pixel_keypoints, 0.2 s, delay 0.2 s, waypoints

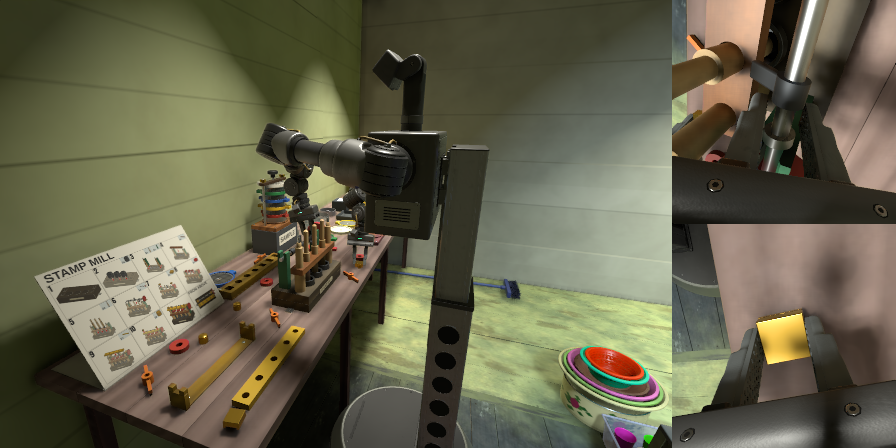R 102 163 1399, -5 99 9, -98 -7 21, 33. L -100 52 1271, 24 95 20, -91 15 39, 26. Base. Camera 591, 1 -96 -29

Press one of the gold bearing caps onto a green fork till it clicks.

R524508496526550497517549496 L464466495 B500500501
